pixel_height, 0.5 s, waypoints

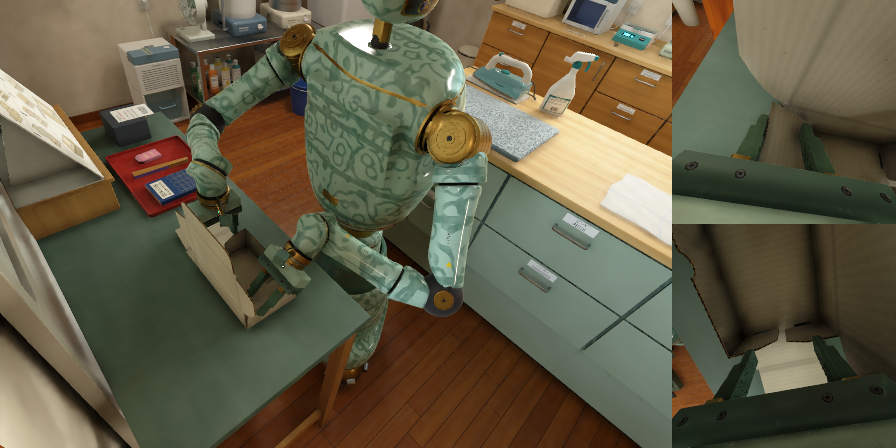R -204 710 625, 0 100 -1, -73 -1 -68, 72. L -88 719 451, -57 67 -48, -67 -5 74, 41. Base. Camera 785, 9 71 70, 99 -12 0

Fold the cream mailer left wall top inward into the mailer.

R218237074500500500501 L255303064500500500495 B500500501
